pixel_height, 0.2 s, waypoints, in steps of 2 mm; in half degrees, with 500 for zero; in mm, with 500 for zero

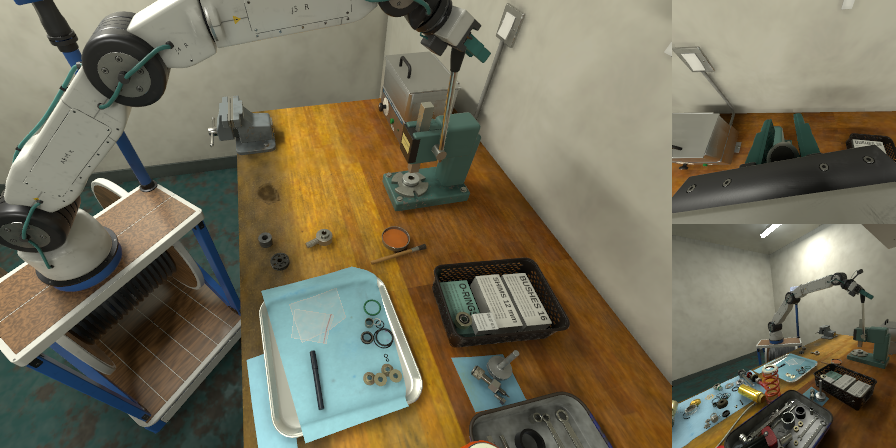R 269 286 674, 80 57 21, 34 -13 -93, 28. Camera 1557, 0 76 65, 100 0 0

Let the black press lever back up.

R485050637497504493472
